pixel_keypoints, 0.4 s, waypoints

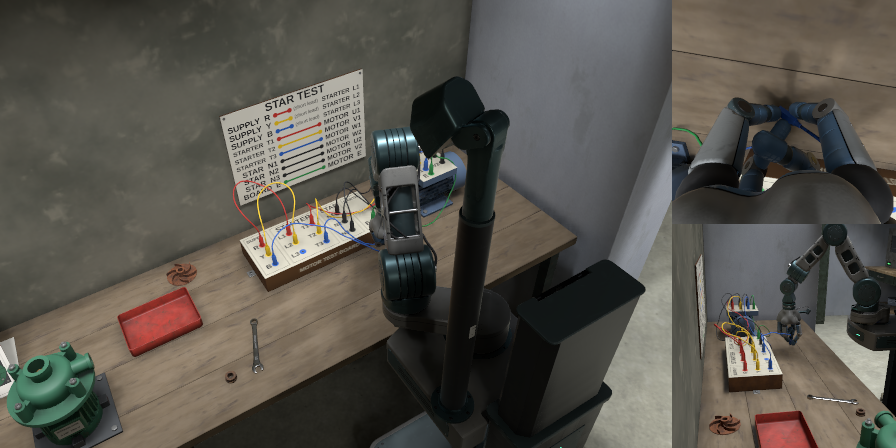R 163 82 1676, 14 74 66, -98 3 18, 0, tips 0 -18 156, 22 0 160, 0 -24 98, 0 0 147. Base. Camera 2006, -7 -74 -67

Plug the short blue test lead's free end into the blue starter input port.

Rt500511495i485500493m500500500r507500495 B500500500
